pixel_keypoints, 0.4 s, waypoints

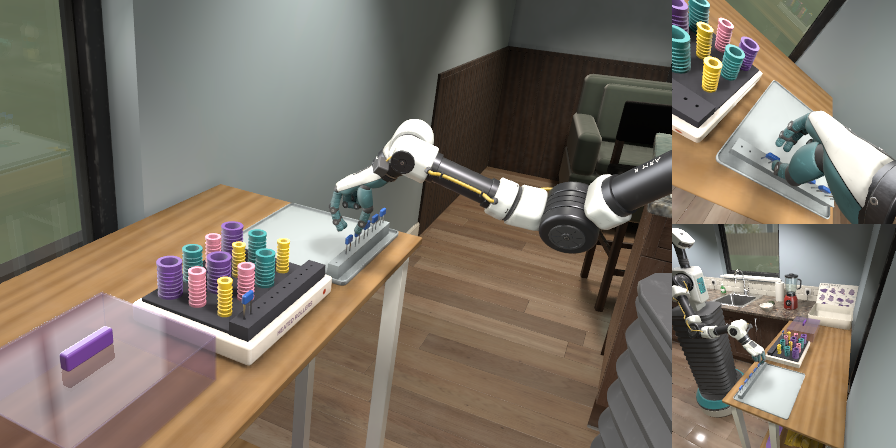R 29 3 1260, -8 91 40, -89 -24 38, 20, tips 15 29 124, 24 65 126, 6 65 125, -10 40 66, -21 39 60. Base. Camera 601, 7 -91 -40

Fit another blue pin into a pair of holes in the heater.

R518426504521512504505505503t500503500i500497500m500498500r500500499l500500500 B500500500
